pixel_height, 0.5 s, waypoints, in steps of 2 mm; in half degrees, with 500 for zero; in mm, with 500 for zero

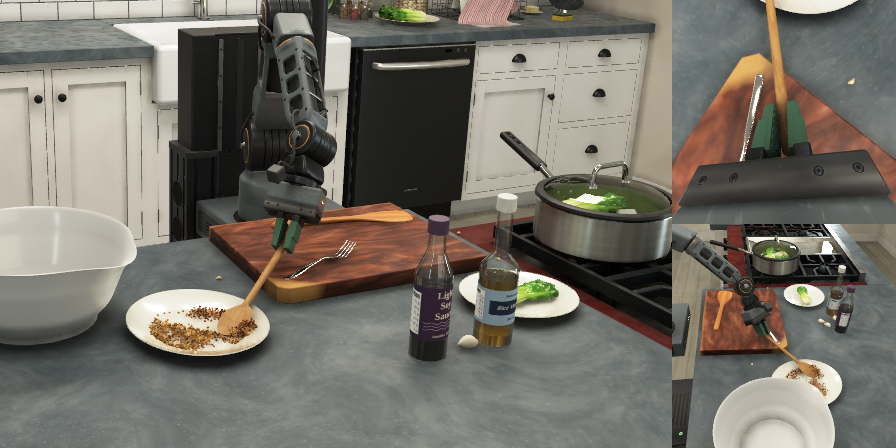R -58 645 1722, -21 82 -53, -96 -7 28, 11. Camera 1638, 2 33 94, 100 -5 0

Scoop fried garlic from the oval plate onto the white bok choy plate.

R285238500496504490489
